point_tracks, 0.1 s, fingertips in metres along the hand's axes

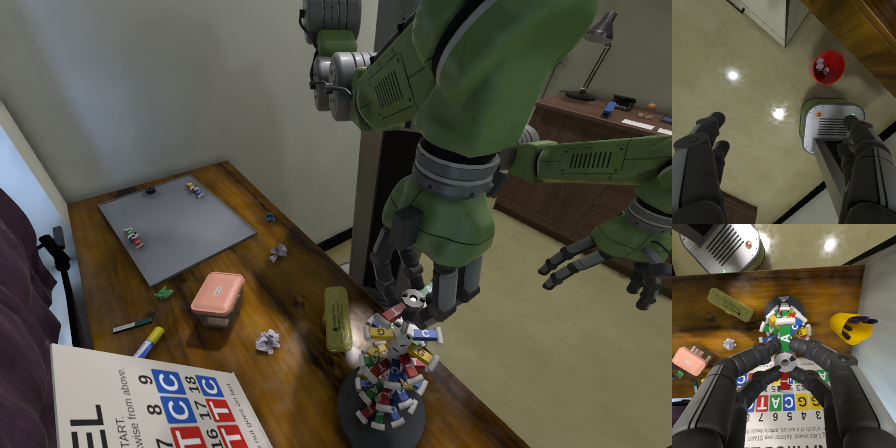R 86 81 340, -3 78 63, 59 52 -61, 5, tips 18 -9 146, 18 12 146, -18 12 145, -18 -10 145. L 467 113 558, -3 78 63, -96 -19 19, 126, tips 18 74 147, 18 -74 147, -18 -74 147, -18 74 147. Base. Camera 579, 3 -78 -63
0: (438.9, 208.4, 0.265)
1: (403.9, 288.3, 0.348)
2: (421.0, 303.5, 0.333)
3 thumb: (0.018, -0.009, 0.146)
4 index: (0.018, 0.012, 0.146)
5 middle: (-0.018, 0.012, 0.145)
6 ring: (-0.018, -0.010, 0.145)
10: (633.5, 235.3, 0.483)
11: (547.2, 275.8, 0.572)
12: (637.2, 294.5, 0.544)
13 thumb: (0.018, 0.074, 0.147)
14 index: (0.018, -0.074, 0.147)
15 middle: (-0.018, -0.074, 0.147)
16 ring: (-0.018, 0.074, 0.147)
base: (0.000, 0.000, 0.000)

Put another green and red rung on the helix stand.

0: (433.6, 224.9, 0.277)
1: (402.6, 299.9, 0.358)
2: (415.5, 311.8, 0.346)
3 thumb: (0.018, 0.015, 0.133)
4 index: (0.018, -0.022, 0.124)
5 middle: (-0.018, -0.022, 0.125)
6 ring: (-0.018, 0.022, 0.126)
10: (633.4, 235.5, 0.483)
11: (547.2, 275.9, 0.572)
12: (637.3, 294.6, 0.544)
